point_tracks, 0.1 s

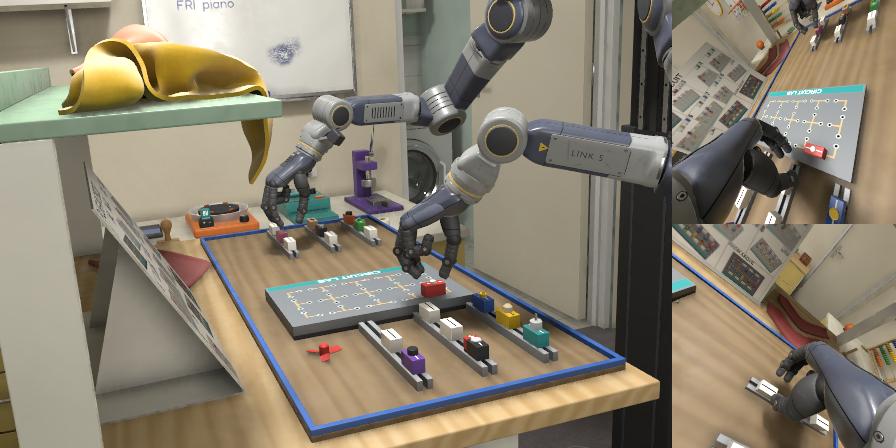R -97 -11 1454, 6 97 24, -95 13 -29, 26, tips 15 26 125, 24 68 126, 6 67 125, -10 40 66, -22 39 59. L 144 68 1070, 6 96 26, 91 5 -41, 25, tips 15 -27 124, 23 -67 125, 6 -67 126, -10 -41 64, -21 -39 59. Base. Camera 424, -6 -97 -24
0: (283.5, 160.3, 1.425)
1: (298.8, 216.2, 1.460)
2: (277.3, 219.1, 1.447)
3: (0.015, 0.026, 0.125)
4: (0.024, 0.068, 0.126)
5: (0.006, 0.067, 0.125)
6: (-0.010, 0.040, 0.066)
7: (-0.022, 0.039, 0.059)
10: (427.4, 190.8, 1.039)
11: (444.2, 268.8, 1.061)
12: (415.5, 266.5, 1.079)
13: (0.015, -0.027, 0.124)
14: (0.023, -0.067, 0.125)
15: (0.006, -0.067, 0.126)
16: (-0.010, -0.041, 0.064)
17: (-0.021, -0.039, 0.059)
base: (0.000, 0.000, 0.000)

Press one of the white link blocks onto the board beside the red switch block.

0: (283.4, 160.3, 1.425)
1: (298.7, 216.3, 1.460)
2: (277.2, 219.2, 1.447)
4: (0.024, 0.068, 0.125)
7: (-0.021, 0.039, 0.059)
10: (426.2, 192.9, 1.026)
11: (443.9, 270.5, 1.053)
12: (413.5, 271.1, 1.059)
13: (0.015, -0.026, 0.125)
16: (-0.010, -0.041, 0.066)
